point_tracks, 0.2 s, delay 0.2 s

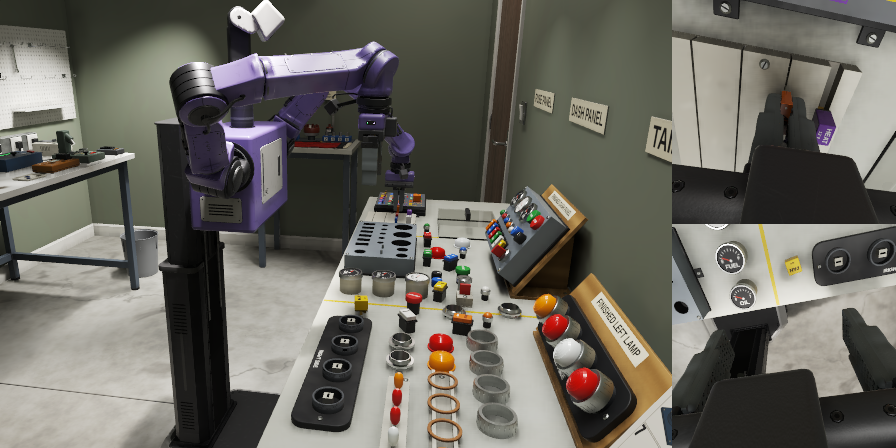R 73 -102 1093, -1 96 29, -17 28 -94, 94. L 213 -59 1836, -1 96 29, 99 6 -15, 8. Base. Camera 520, 1 -96 -29
0: (372.8, 113.0, 1.059)
1: (373.7, 167.8, 1.147)
2: (367.9, 178.6, 1.039)
10: (399.0, 171.3, 1.801)
11: (401.4, 206.1, 1.834)
12: (393.2, 205.6, 1.838)
base: (0.000, 0.000, 0.000)

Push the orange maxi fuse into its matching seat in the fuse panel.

0: (372.6, 113.1, 1.058)
1: (373.6, 167.8, 1.147)
2: (367.8, 178.6, 1.039)
10: (403.3, 157.0, 1.870)
11: (404.4, 190.7, 1.903)
12: (398.7, 190.4, 1.906)
